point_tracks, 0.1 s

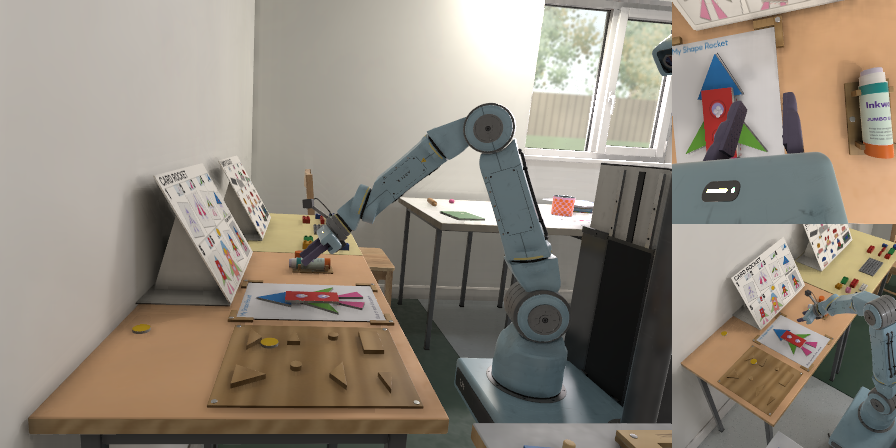R -75 74 1059, -77 63 3, -14 -22 97, 45. Base. Camera 349, 6 -98 -19
0: (342.3, 222.2, 1.055)
1: (305.4, 257.1, 1.028)
2: (303.4, 249.6, 1.090)
base: (0.000, 0.000, 0.000)

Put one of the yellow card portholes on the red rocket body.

0: (337.3, 223.7, 0.995)
1: (300.4, 263.4, 0.967)
2: (297.6, 254.7, 1.029)
